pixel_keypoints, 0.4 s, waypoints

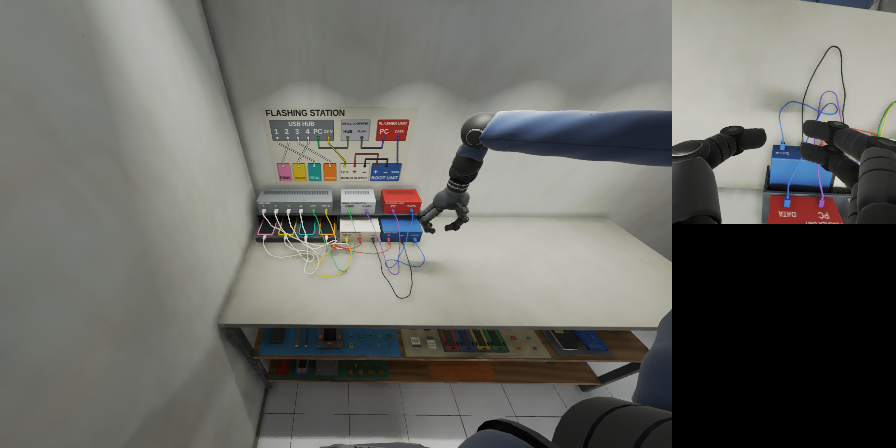R 378 21 825, -2 76 65, -100 0 -3, 40, tips 0 -32 159, 15 30 160, -15 30 160. Base. Camera 758, 0 -76 -65

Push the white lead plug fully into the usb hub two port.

R569459511571500511553499509t500500500i500500500m500500501
